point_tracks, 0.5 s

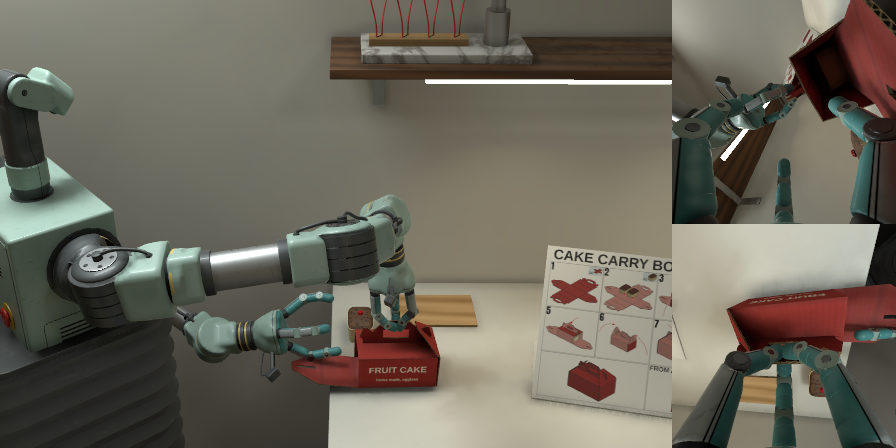R 119 197 1677, 12 87 48, -82 -18 54, 0, tips 0 -7 146, 6 1 145, -9 5 147. L -16 203 1694, 98 -14 -16, 20 86 47, 104, tips 0 64 147, 51 -29 147, -50 -29 147. Base. Camera 1102, 0 -88 -48
0: (389.7, 271.6, 1.620)
1: (399.4, 324.0, 1.671)
2: (390.7, 321.5, 1.682)
3: (0.000, -0.007, 0.146)
4: (0.006, 0.001, 0.145)
5: (-0.009, 0.005, 0.147)
10: (269.0, 332.3, 1.713)
11: (333.3, 349.5, 1.723)
12: (320.4, 299.4, 1.665)
13: (0.000, 0.064, 0.147)
14: (0.051, -0.029, 0.147)
15: (-0.050, -0.029, 0.147)
base: (0.000, 0.000, 0.000)

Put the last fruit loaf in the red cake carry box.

0: (389.8, 273.9, 1.612)
1: (401.9, 326.0, 1.665)
2: (388.0, 321.6, 1.682)
3: (0.000, 0.009, 0.137)
4: (-0.013, -0.008, 0.131)
5: (0.014, -0.009, 0.130)
10: (254.8, 311.2, 1.761)
11: (314.8, 337.0, 1.767)
12: (309.8, 277.1, 1.747)
13: (0.000, 0.062, 0.146)
14: (0.053, -0.031, 0.146)
15: (-0.054, -0.031, 0.146)
